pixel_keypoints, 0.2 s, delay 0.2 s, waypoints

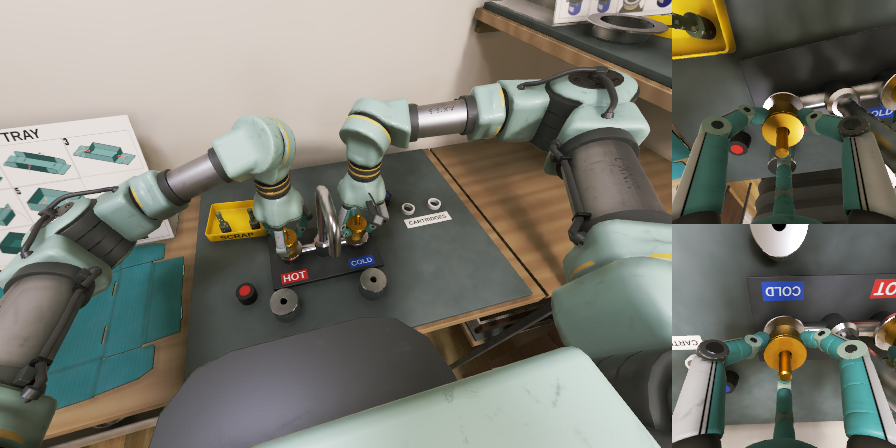R 48 1 600, -2 65 76, -96 -23 17, 38, tips 0 -26 146, 24 14 146, -23 14 145. L -107 31 575, 0 63 78, 84 -42 34, 38, tips 0 26 146, 23 -14 146, -24 -14 146. Base. Head -14 51. Camera 1445, 0 -63 -78

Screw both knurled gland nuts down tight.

R525439497533504496506494497t500496501i504503501m496502500 L441463500463510502436530497t500505500i503498501m497498500 B500500500 E501500
